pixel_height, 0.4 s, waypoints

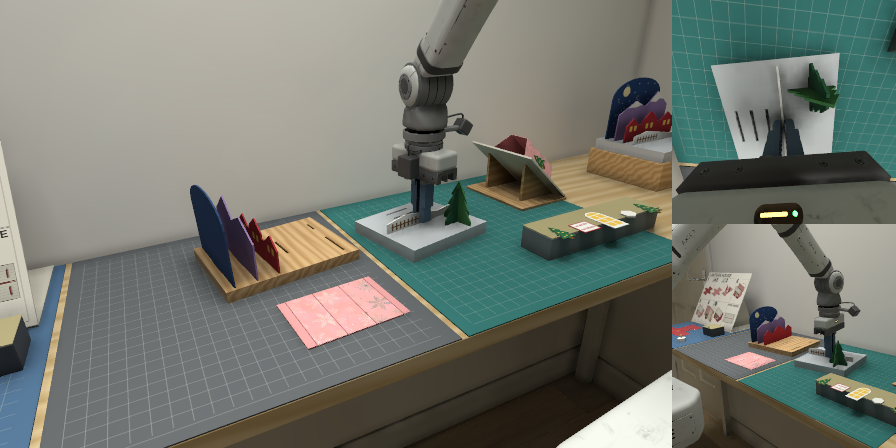R 137 319 754, 0 100 0, 57 0 -82, 6. Camera 357, -2 40 92, 100 5 0

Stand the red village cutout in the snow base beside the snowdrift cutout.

R420213038500500500512
